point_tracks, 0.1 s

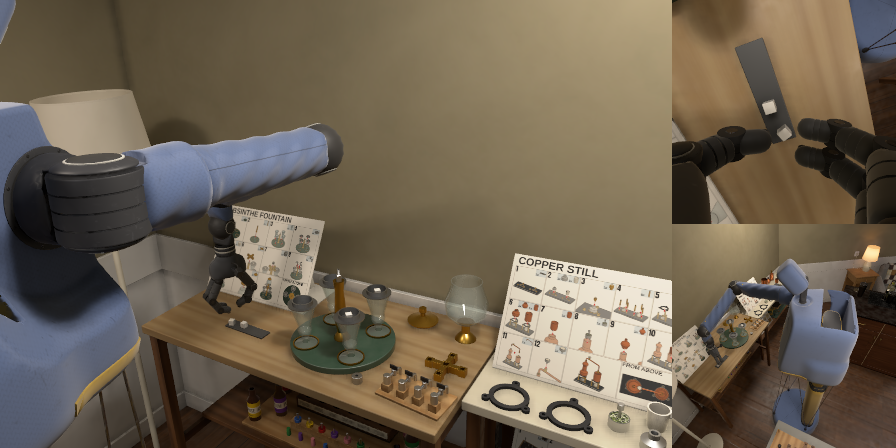R -310 252 1717, 6 94 34, -84 23 -49, 24, tips 0 -24 159, 15 22 160, -15 22 160. Base. Camera 891, -6 -93 -35
0: (227.1, 270.4, 1.677)
1: (238.7, 304.6, 1.728)
2: (225.3, 309.0, 1.706)
3: (0.000, -0.024, 0.159)
4: (0.015, 0.022, 0.160)
5: (-0.015, 0.022, 0.160)
base: (0.000, 0.000, 0.000)

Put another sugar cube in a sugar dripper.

0: (226.1, 274.1, 1.695)
1: (237.8, 307.5, 1.747)
2: (224.4, 311.9, 1.726)
